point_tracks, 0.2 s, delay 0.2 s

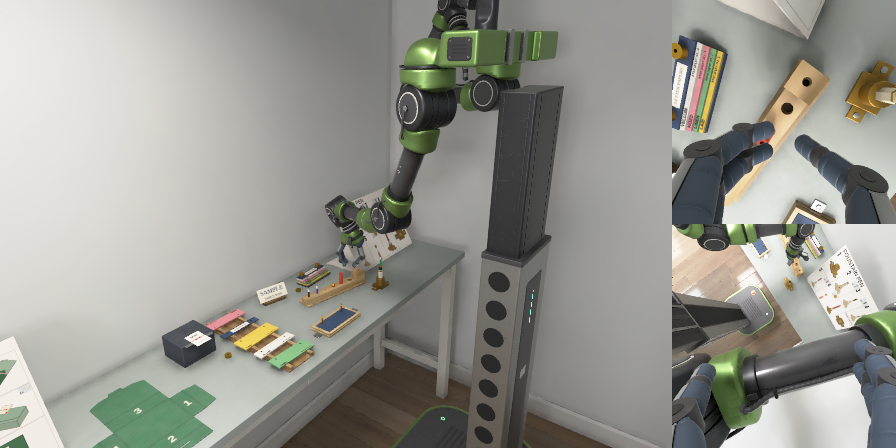R 402 -518 1638, -10 93 35, -39 -36 85, 126, tips 0 -75 146, 12 74 147, -12 74 147. L 54 152 1865, -8 88 47, 93 23 -27, 19, tips 0 19 146, 12 -18 147, -12 -17 147. Base. Camera 1723, -3 -94 -35
0: (457.8, 35.8, 1.596)
1: (464.4, 75.0, 1.576)
2: (439.1, 71.1, 1.700)
3: (0.000, -0.075, 0.146)
4: (0.012, 0.074, 0.147)
5: (-0.012, 0.074, 0.147)
10: (351.8, 235.2, 1.808)
11: (353.5, 262.9, 1.859)
12: (344.1, 260.4, 1.870)
13: (0.000, 0.019, 0.146)
14: (0.012, -0.018, 0.147)
15: (-0.012, -0.017, 0.147)
base: (0.000, 0.000, 0.000)

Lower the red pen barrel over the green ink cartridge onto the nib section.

0: (457.8, 35.8, 1.596)
1: (464.4, 75.0, 1.576)
2: (439.2, 71.2, 1.700)
10: (344.3, 236.2, 1.828)
11: (345.6, 264.7, 1.872)
12: (336.7, 265.4, 1.855)
13: (0.000, 0.019, 0.145)
14: (0.012, -0.017, 0.146)
15: (-0.012, -0.016, 0.146)
